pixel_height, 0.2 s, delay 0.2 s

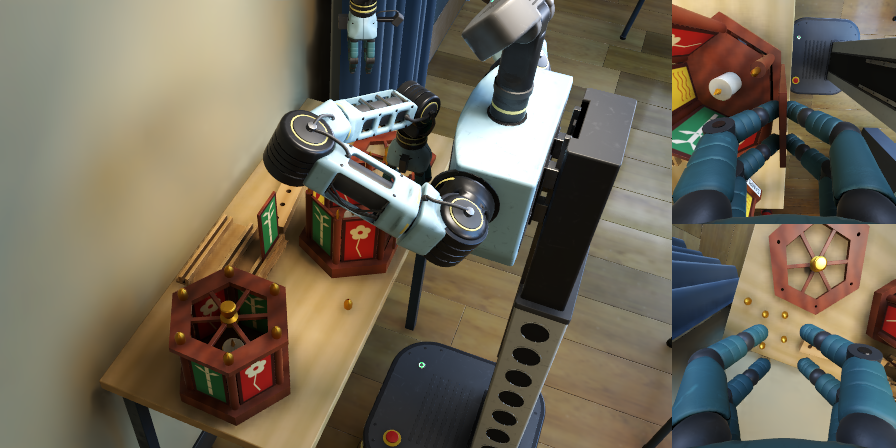R 79 1040 1495, 0 100 0, 5 0 -100, 28, tips 19 -22 131, 19 22 131, -19 21 131, -19 -22 131. L 165 1087 1117, 0 100 0, 93 0 -37, 0, tips 18 6 130, 19 -9 130, -19 -8 130, -19 6 131. Base. Camera 1285, 2 73 68, 100 -2 0

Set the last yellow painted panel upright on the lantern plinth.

R359061244500500500501t500500501i500500500m500500500r500500500 L404196180500500500500t500470480i500542460m500544458r500457457 B500500500
